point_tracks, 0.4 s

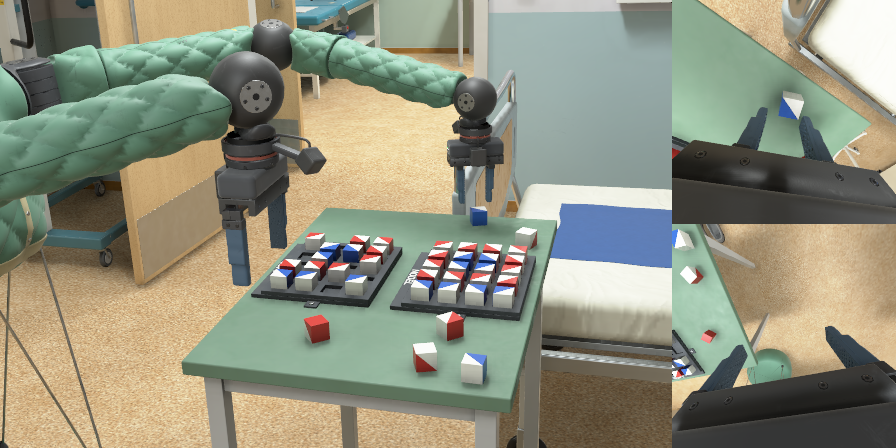R -93 40 1131, 5 94 35, -31 35 -89, 110. L 293 -58 1930, 5 95 32, 100 -6 1, 46. Camera 695, -5 -94 -35
0: (251.8, 162.2, 1.090)
1: (278.7, 236.5, 1.189)
2: (238.9, 276.1, 1.074)
10: (474.1, 139.9, 1.891)
11: (489.6, 194.5, 1.930)
12: (458.5, 196.2, 1.929)

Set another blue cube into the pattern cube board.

0: (251.2, 161.7, 1.090)
1: (278.2, 236.0, 1.189)
2: (238.3, 275.7, 1.074)
10: (477.8, 141.5, 1.895)
11: (493.1, 195.3, 1.937)
12: (462.2, 197.3, 1.936)
